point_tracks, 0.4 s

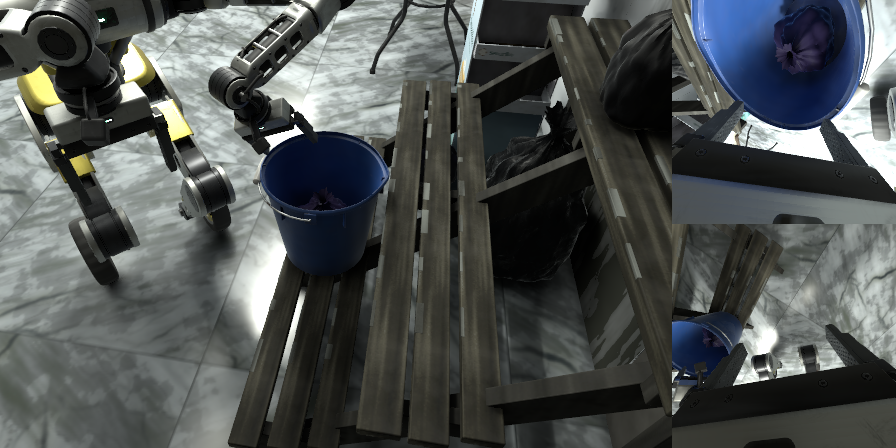R -288 -64 650, 0 68 73, -82 42 -39, 110. L -102 -175 1009, 40 31 86, -91 15 38, 107. Camera 942, 0 -68 -73
0: (94.5, 101.4, 0.562)
1: (171.9, 159.4, 0.676)
2: (79.0, 195.6, 0.625)
10: (257.0, 113.0, 0.906)
11: (262.2, 147.9, 1.033)
12: (314.0, 135.1, 0.985)

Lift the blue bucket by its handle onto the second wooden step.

0: (94.3, 101.0, 0.562)
1: (171.8, 159.1, 0.675)
2: (78.9, 195.3, 0.624)
10: (226.6, 122.0, 0.926)
11: (242.7, 153.7, 1.055)
12: (289.3, 134.8, 0.995)
